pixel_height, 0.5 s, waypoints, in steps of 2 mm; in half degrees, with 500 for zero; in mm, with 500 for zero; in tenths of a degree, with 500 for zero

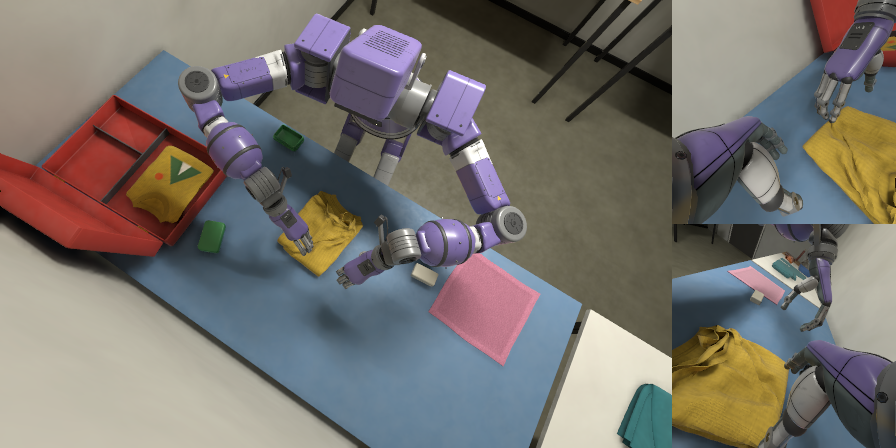R -43 999 312, -2 100 -1, 71 1 -70, 96, tips 15 -12 123, 21 105 125, 4 106 125, -13 107 121. L 122 973 211, -1 97 23, 81 -12 57, 60, tips 15 -9 124, 21 -84 125, 4 -84 125, -13 -85 121. Base. Camera 1899, 7 94 32, 100 -8 0

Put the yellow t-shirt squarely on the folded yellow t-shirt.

R287235450503566496500t500500501i500500500m499500499r500499500 L331263455495499500500t500500500i500500500m500500500r500500500
